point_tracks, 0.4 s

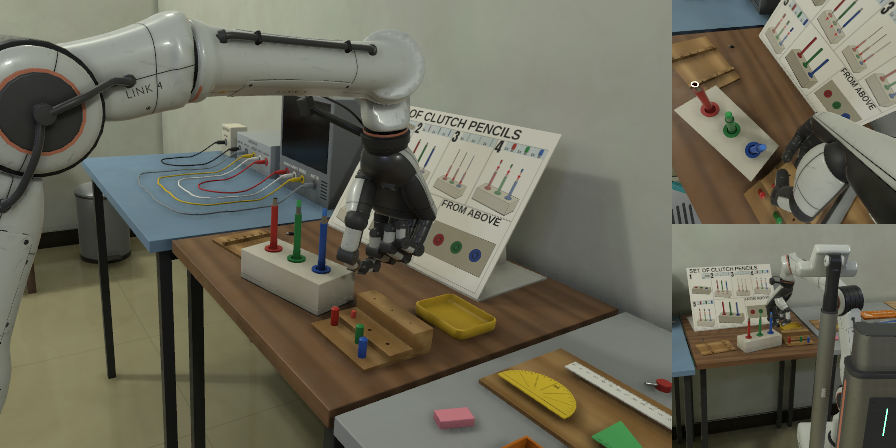R 32 74 805, -29 95 -4, 48 19 86, 3, tips 24 49 155, 25 85 157, 9 62 105, -14 57 93, -30 55 85. Camera 388, 6 -95 -32
0: (380.6, 195.2, 0.810)
1: (353.2, 272.6, 0.795)
2: (360.3, 274.3, 0.815)
3: (0.024, 0.049, 0.155)
4: (0.025, 0.085, 0.157)
5: (0.009, 0.062, 0.105)
6: (-0.014, 0.057, 0.093)
7: (-0.030, 0.055, 0.085)

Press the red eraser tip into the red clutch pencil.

0: (379.9, 199.9, 0.813)
1: (352.9, 277.2, 0.798)
2: (359.9, 278.7, 0.817)
3: (0.025, 0.049, 0.155)
4: (0.026, 0.085, 0.157)
